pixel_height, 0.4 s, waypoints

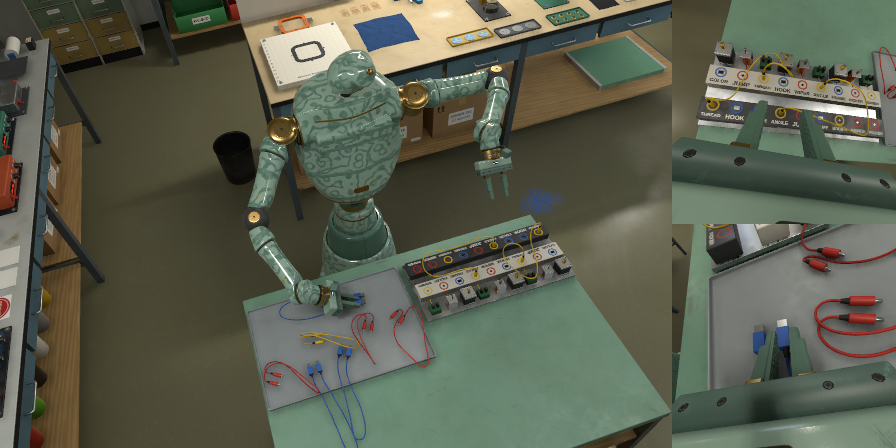R -82 1619 995, 81 57 12, 14 2 -99, 14. L 417 1398 1251, 14 71 -69, -98 -1 -21, 40. Base. Camera 1640, -7 77 64, 100 9 0

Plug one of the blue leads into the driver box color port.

R351281147453488515486 L497193241 B500500500
